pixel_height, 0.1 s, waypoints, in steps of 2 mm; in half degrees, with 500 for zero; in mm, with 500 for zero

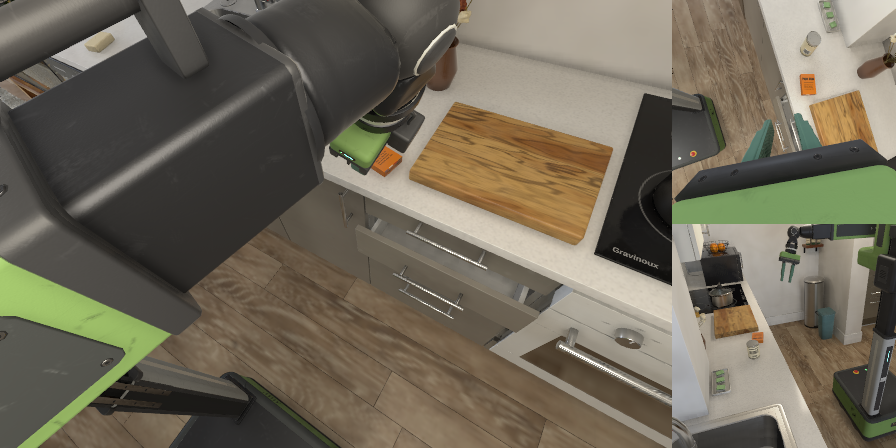R 7 345 322, -7 91 42, 58 -30 76, 37. Camera 1544, -10 85 52, 99 11 0

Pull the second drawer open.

R456151607514491499500
